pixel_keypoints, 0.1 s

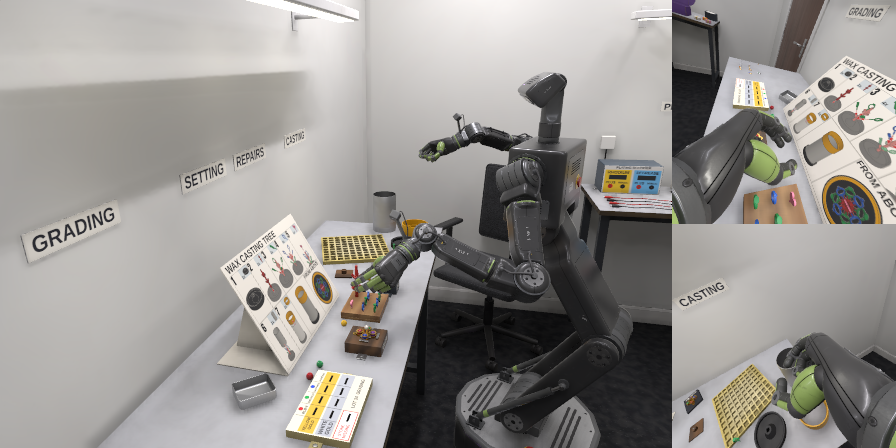R 353 -258 1907, -67 70 -22, -53 -25 81, 8, tips 18 30 106, 18 64 107, 6 43 74, -10 40 66, -21 39 59. L 62 158 1291, -78 51 36, 22 -31 92, 26, tips 15 -26 124, 24 -68 125, 7 -67 126, -10 -40 66, -22 -39 60. Base. Camera 697, -3 -95 -32

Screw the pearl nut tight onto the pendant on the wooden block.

R605373500589404500584402500i500500500m500500500r500500500l500500500 L557553500523579503520591497t500501500m500500500r500500500l500500500 B500500500
